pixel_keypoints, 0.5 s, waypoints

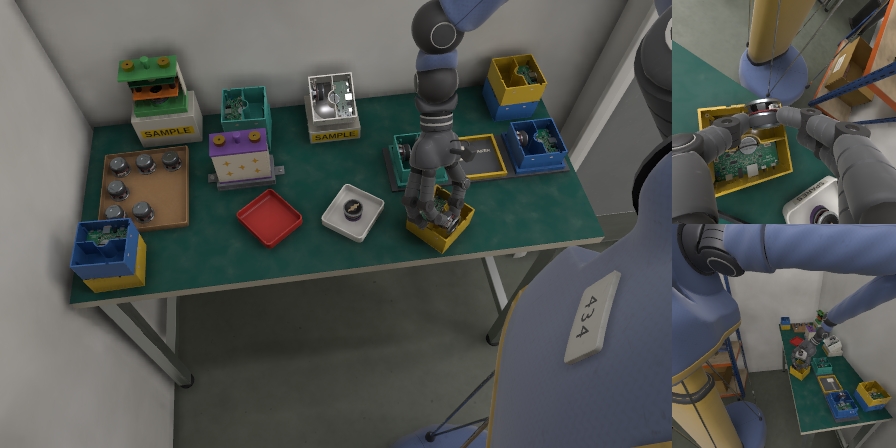R 200 -13 1053, 8 92 39, -79 29 -54, 41, tips 0 -50 177, 15 1 169, -15 27 178. Base. Camera 980, -1 -52 -85

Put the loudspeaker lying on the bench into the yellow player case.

R599413517608494512591504520t500508499i500491494m500500500 B500500500
